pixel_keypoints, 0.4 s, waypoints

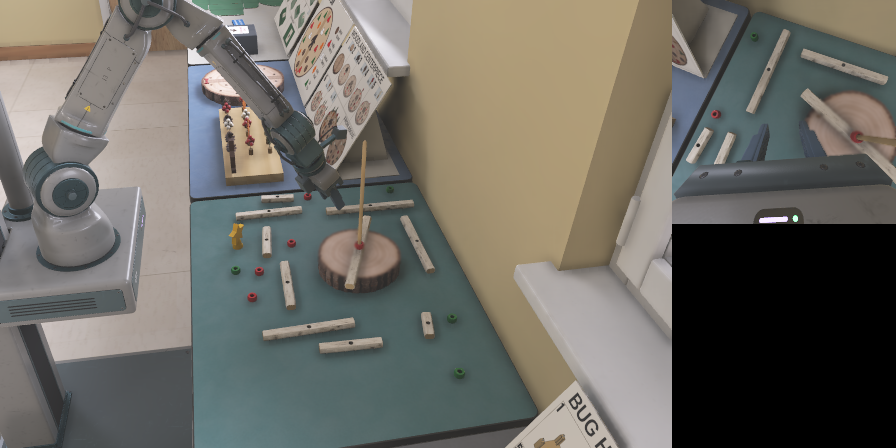R -9 -57 1429, 34 55 76, 62 48 -62, 42. Camera 910, 2 -81 -59

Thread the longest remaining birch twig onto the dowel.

R486395578502441565509462560
